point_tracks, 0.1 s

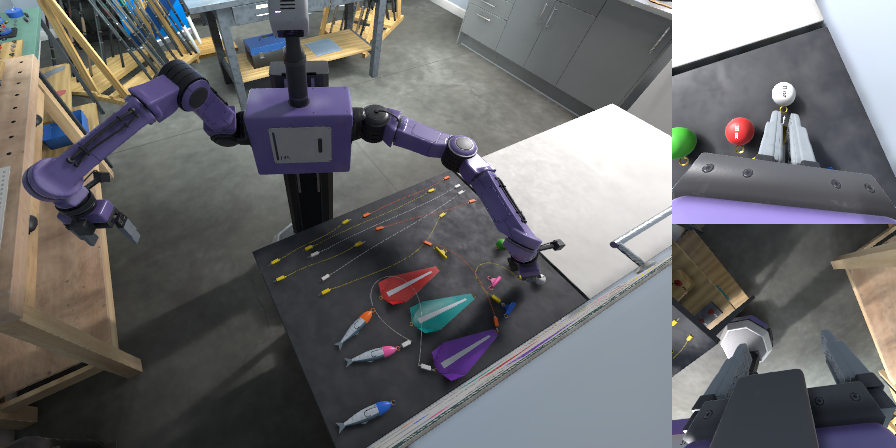R -561 36 789, -1 59 81, -100 4 -4, 94. L 612 163 988, 52 53 67, -7 81 -59, 11. Base. Camera 934, 1 -59 -81
0: (81.6, 207.1, 0.692)
1: (135.5, 236.2, 0.791)
2: (89.1, 238.2, 0.786)
10: (524.3, 257.0, 0.908)
11: (530.2, 279.0, 0.979)
12: (527.4, 270.2, 0.997)
base: (0.000, 0.000, 0.000)

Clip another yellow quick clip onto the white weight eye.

0: (81.6, 207.2, 0.692)
1: (135.6, 236.3, 0.791)
2: (89.2, 238.3, 0.786)
10: (526.1, 258.2, 0.914)
11: (531.4, 278.4, 0.988)
12: (529.5, 272.7, 1.000)
